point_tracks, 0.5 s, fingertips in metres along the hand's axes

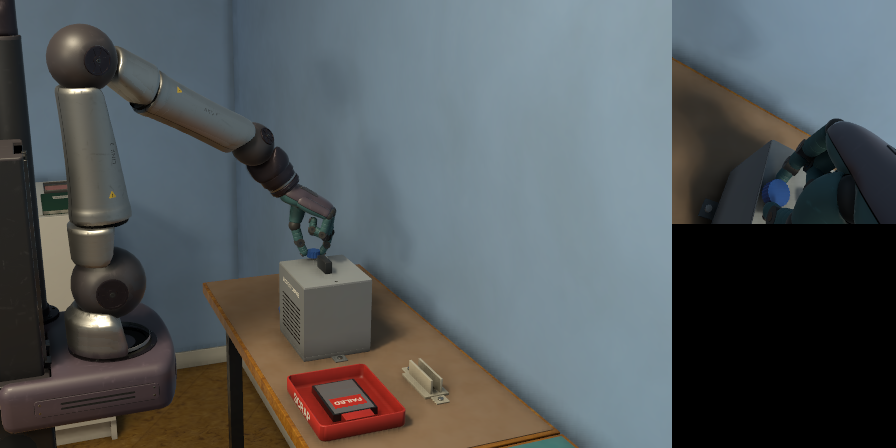R -43 47 1525, -2 96 30, 98 -4 19, 9, tips 16 30 124, 16 65 125, 7 45 63, -10 43 56, -22 42 51. Camera 1493, 1 -96 -29
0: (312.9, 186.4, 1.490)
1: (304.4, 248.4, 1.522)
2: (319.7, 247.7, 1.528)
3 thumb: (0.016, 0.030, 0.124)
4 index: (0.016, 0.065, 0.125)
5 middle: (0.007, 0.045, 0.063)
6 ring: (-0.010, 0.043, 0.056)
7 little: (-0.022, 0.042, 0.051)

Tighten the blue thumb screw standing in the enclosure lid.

0: (313.0, 186.7, 1.489)
1: (309.2, 247.0, 1.532)
2: (316.0, 249.7, 1.517)
3 thumb: (0.017, 0.041, 0.121)
4 index: (0.017, 0.052, 0.122)
7 little: (-0.021, 0.041, 0.052)
